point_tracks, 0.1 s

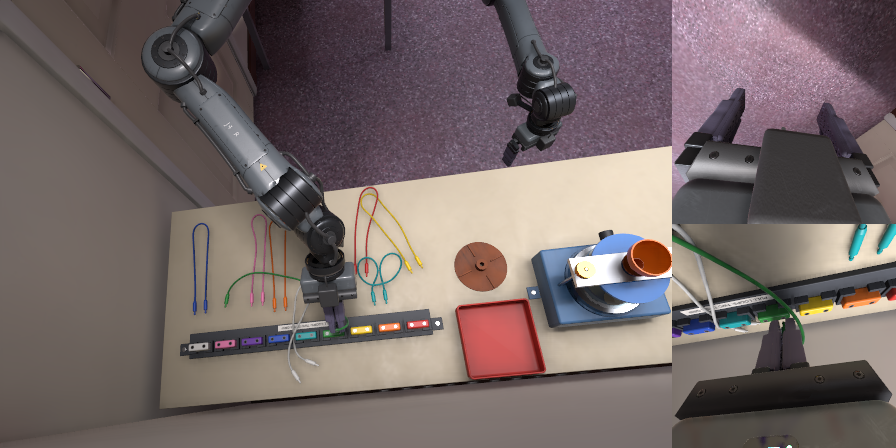R 2 189 793, 14 87 48, 99 -12 -8, 7. L 496 -190 1094, 12 35 93, -89 45 -5, 94. Base. Camera 1638, -12 -35 -93
0: (326.2, 271.1, 0.736)
1: (329.0, 322.8, 0.794)
2: (342.8, 321.5, 0.792)
10: (538.9, 124.4, 0.982)
11: (504.9, 160.1, 1.091)
12: (542.6, 141.1, 1.096)
base: (0.000, 0.000, 0.000)

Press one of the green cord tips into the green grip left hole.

0: (326.5, 271.6, 0.739)
1: (331.0, 322.9, 0.798)
2: (341.3, 321.9, 0.796)
10: (539.0, 124.5, 0.982)
11: (504.9, 160.2, 1.091)
12: (542.7, 141.2, 1.097)
